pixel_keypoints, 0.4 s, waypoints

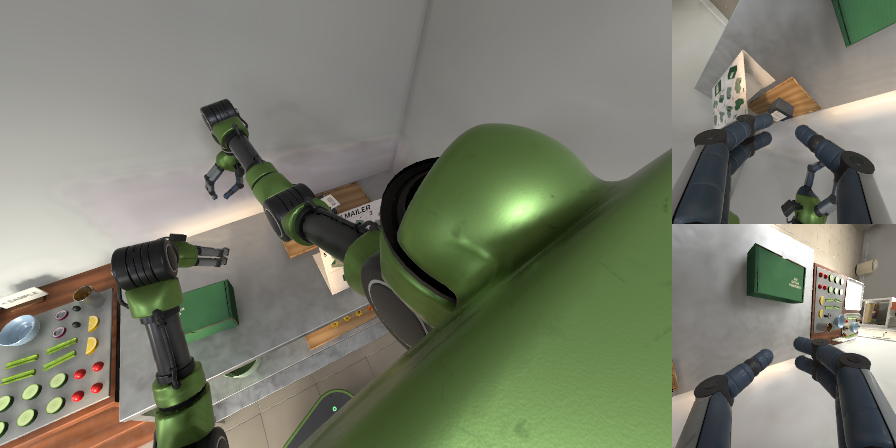R -356 -94 841, -47 80 38, -67 -4 -74, 22, tips 0 -20 146, 12 19 147, -12 19 146. L -303 73 688, 34 9 94, -92 -19 35, 24, tips 0 21 146, 12 -20 146, -12 -20 146. Base. Head -50 52. Camera 1835, 0 -61 -79

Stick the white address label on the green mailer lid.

R396402498392455503376452494t500500500i500500500m500500500 L336544498371539500387546496t500500500i500500500m500500500 B496452522
